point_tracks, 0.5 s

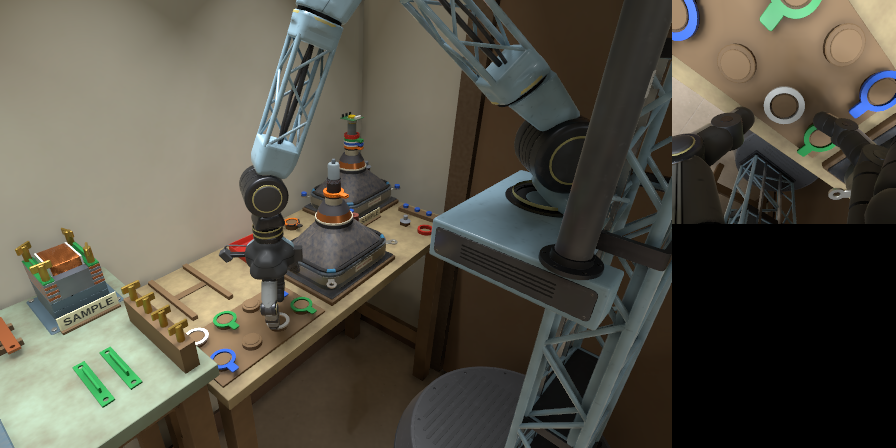R -130 179 920, 2 88 48, 2 -48 87, 63, tips 0 -44 175, 30 123 159, 0 42 178, -30 124 157. Camera 646, -1 -88 -48
0: (270.4, 259.3, 0.862)
1: (272.8, 317.9, 0.884)
2: (278.2, 293.1, 0.956)
3: (0.000, -0.044, 0.175)
4: (0.030, 0.123, 0.159)
5: (0.000, 0.042, 0.178)
6: (-0.030, 0.124, 0.157)

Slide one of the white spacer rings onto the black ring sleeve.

0: (271.7, 271.8, 0.878)
1: (273.9, 329.3, 0.899)
2: (279.2, 303.8, 0.972)
4: (0.030, 0.124, 0.157)
5: (0.000, 0.043, 0.178)
